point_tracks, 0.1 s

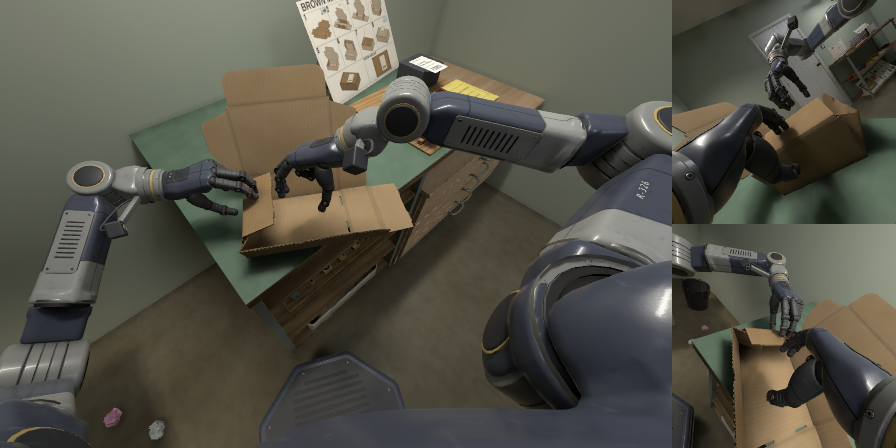R -63 -51 481, -22 66 72, -92 -39 8, 66, tips 15 7 125, 24 87 126, 6 88 126, -10 40 66, -21 39 60. L -199 -46 527, 65 33 69, -73 50 46, 58, tips 15 -11 124, 24 -83 126, 6 -83 125, -10 -40 66, -21 -39 60. Base. Head -14 54. Camera 1298, 0 -58 -81
0: (311.6, 140.9, 0.395)
1: (322.4, 205.4, 0.477)
2: (282.2, 188.3, 0.485)
3: (0.015, 0.007, 0.125)
4: (0.024, 0.087, 0.126)
5: (0.006, 0.088, 0.126)
6: (-0.010, 0.040, 0.066)
7: (-0.021, 0.039, 0.060)
10: (179.5, 175.0, 0.445)
11: (230.8, 210.7, 0.545)
12: (251.5, 190.7, 0.509)
13: (0.015, -0.011, 0.124)
14: (0.024, -0.083, 0.126)
15: (0.006, -0.083, 0.125)
16: (-0.010, -0.040, 0.066)
17: (-0.021, -0.039, 0.060)
base: (0.000, 0.000, 0.000)
head: (-0.251, 0.950)

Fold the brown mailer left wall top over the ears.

0: (315.0, 137.7, 0.385)
1: (321.9, 206.0, 0.463)
2: (282.3, 185.3, 0.473)
4: (0.024, 0.087, 0.125)
6: (-0.010, 0.041, 0.067)
10: (180.1, 175.7, 0.446)
11: (231.0, 211.2, 0.546)
12: (251.4, 191.8, 0.512)
14: (0.024, -0.084, 0.125)
15: (0.007, -0.079, 0.125)
head: (-0.248, 0.949)
